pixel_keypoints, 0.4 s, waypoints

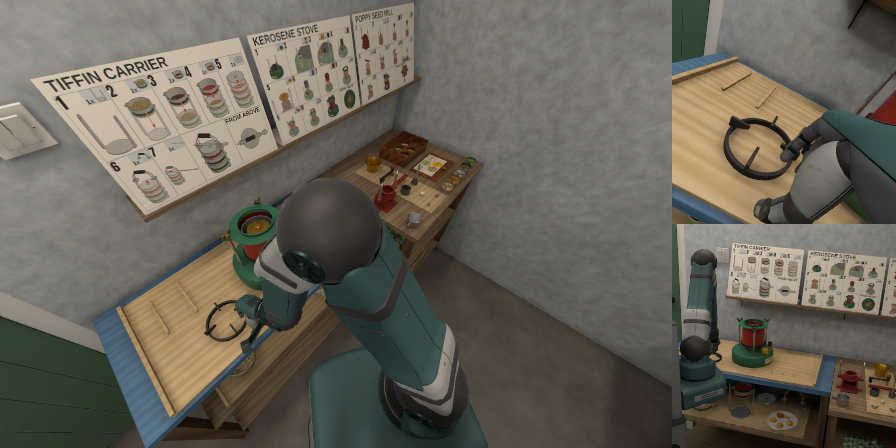R -251 281 684, -25 75 62, -69 -59 43, 33, tips 15 14 124, 15 80 125, 6 44 74. Base. Camera 773, 0 -66 -75

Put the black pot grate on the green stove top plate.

R397615521402661518393641516t500500500i500500500m500500500 B500500500
